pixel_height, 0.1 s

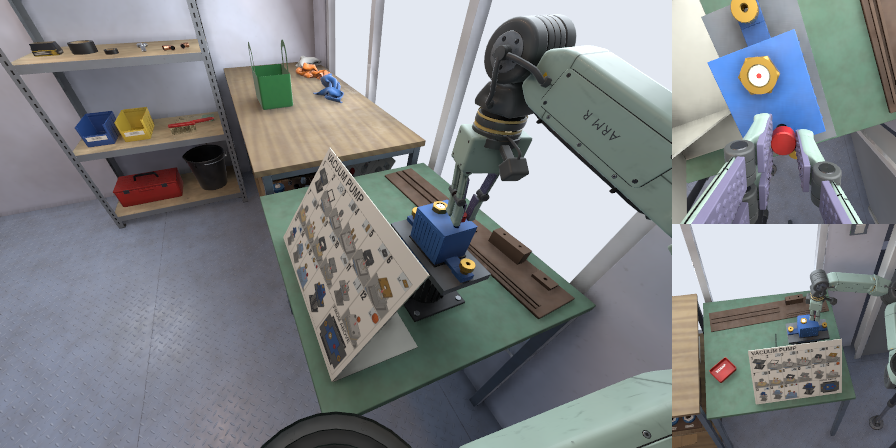R 227 313 383, 0 100 0, 100 0 1, 18. Base. Head 0 42. Camera 585, 0 67 74, 100 0 0

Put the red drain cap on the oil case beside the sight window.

R462211268500500500483 B500500500
